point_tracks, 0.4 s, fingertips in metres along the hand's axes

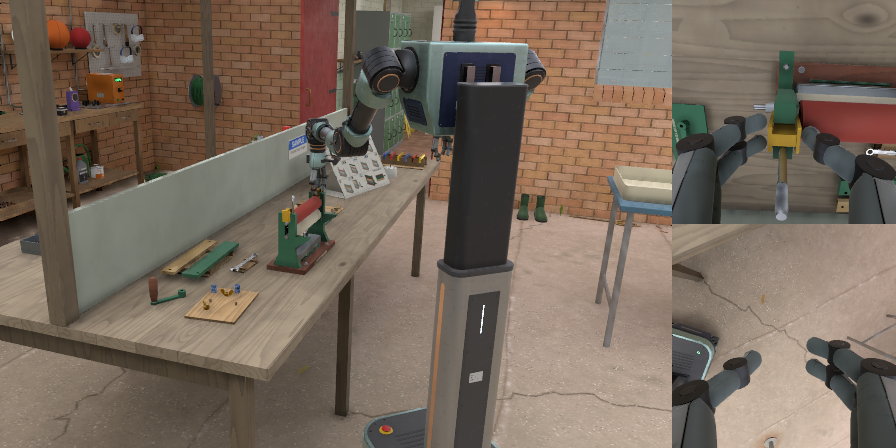R 429 -282 2480, 13 86 49, 62 -46 64, 42, tips 0 -30 145, 12 29 146, -12 28 146. L -70 -127 2294, -2 95 31, -32 29 -90, 32, tips 0 25 145, 12 -24 146, -12 -24 146. Base. Camera 800, 3 -95 -31
0: (439.3, 125.8, 2.421)
1: (436.9, 156.6, 2.460)
2: (444.6, 150.7, 2.499)
3 thumb: (0.000, -0.030, 0.145)
4 index: (0.012, 0.029, 0.146)
5 middle: (-0.012, 0.028, 0.146)
10: (316.6, 157.7, 2.257)
11: (313.8, 190.8, 2.270)
12: (318.6, 187.5, 2.317)
13 thumb: (0.000, 0.025, 0.145)
14 index: (0.012, -0.024, 0.146)
15 middle: (-0.012, -0.024, 0.146)
base: (0.000, 0.000, 0.000)

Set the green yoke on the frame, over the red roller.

0: (439.4, 125.8, 2.421)
1: (436.9, 156.6, 2.460)
2: (444.7, 150.7, 2.499)
5 middle: (-0.012, 0.029, 0.146)
10: (316.6, 157.1, 2.256)
11: (313.7, 190.3, 2.268)
12: (318.8, 186.8, 2.319)
13 thumb: (0.000, 0.027, 0.146)
14 index: (0.012, -0.026, 0.146)
15 middle: (-0.012, -0.026, 0.146)
